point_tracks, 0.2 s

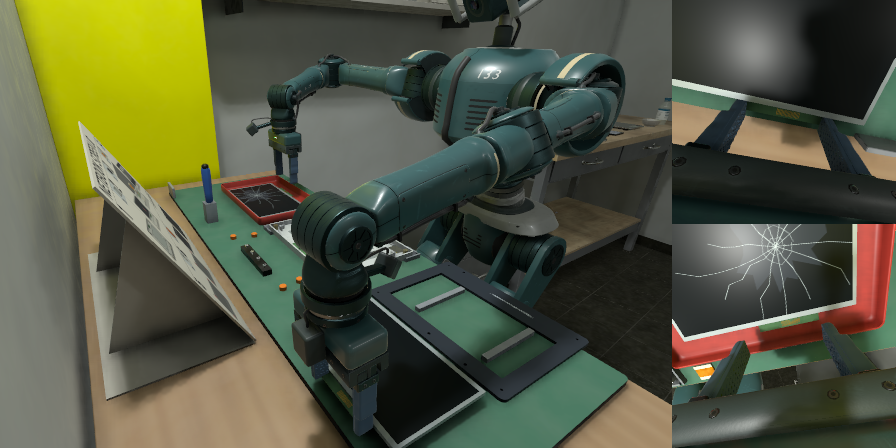R -140 -138 1086, 0 91 42, -54 -36 76, 80. L 4 193 443, 3 90 44, 54 36 -76, 79. Base. Camera 392, 2 -91 -41
0: (282.9, 130.7, 1.036)
1: (293.4, 178.5, 1.048)
2: (277.6, 169.3, 1.125)
10: (335.7, 307.4, 0.390)
11: (364.7, 423.9, 0.405)
12: (317.0, 363.7, 0.481)
base: (0.000, 0.000, 0.000)

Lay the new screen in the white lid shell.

0: (282.1, 121.2, 1.003)
1: (289.5, 169.1, 1.028)
2: (279.0, 163.3, 1.078)
10: (335.8, 307.0, 0.390)
11: (362.5, 420.0, 0.409)
12: (319.4, 365.7, 0.478)
